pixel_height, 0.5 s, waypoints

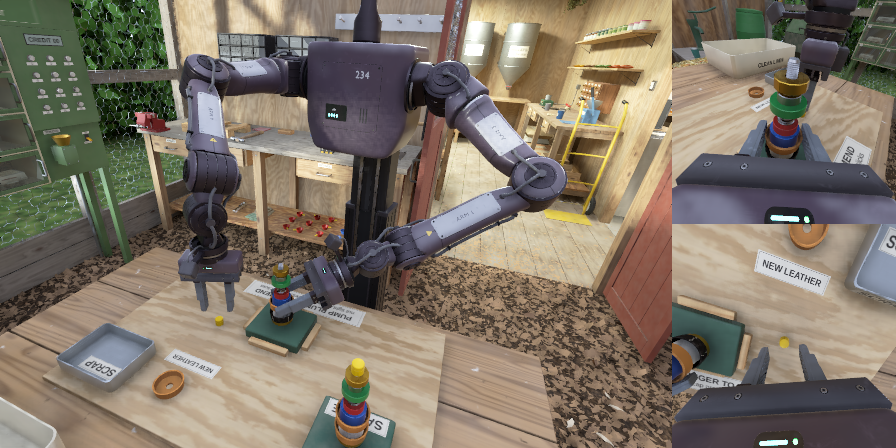R -225 474 548, 0 100 -1, -100 0 -3, 42. L -92 450 537, -89 35 -28, -30 -1 95, 48. Base. Camera 540, 2 45 89, 100 -5 0

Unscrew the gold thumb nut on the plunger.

R216258177500500500500 L279300090500500500493 B500500500
